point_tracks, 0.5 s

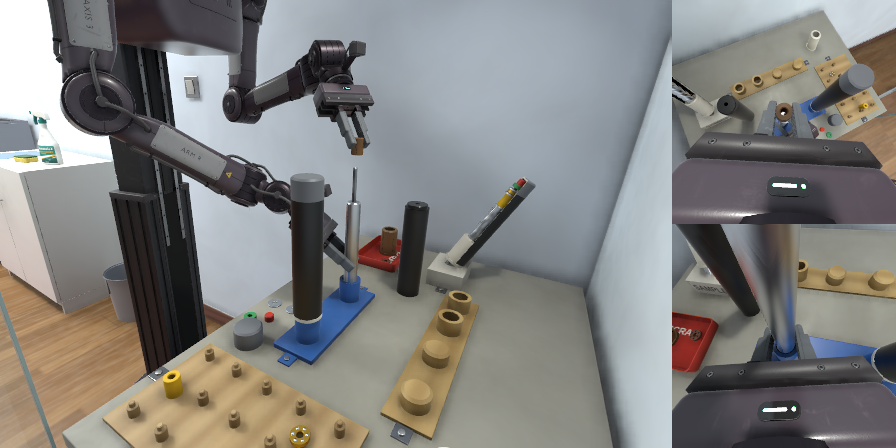R 32 83 730, 74 67 2, -27 32 -91, 29. L 43 -162 653, 29 92 -27, -88 14 -46, 21. Base. Camera 420, 3 -94 -34
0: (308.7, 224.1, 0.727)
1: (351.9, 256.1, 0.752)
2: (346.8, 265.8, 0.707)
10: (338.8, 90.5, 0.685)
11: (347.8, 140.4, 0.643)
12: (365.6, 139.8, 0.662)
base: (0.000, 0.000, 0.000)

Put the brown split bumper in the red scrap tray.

0: (308.7, 223.9, 0.727)
1: (352.7, 254.7, 0.759)
2: (346.1, 267.1, 0.700)
10: (340.7, 102.5, 0.766)
11: (362.1, 147.1, 0.742)
12: (367.6, 146.5, 0.756)
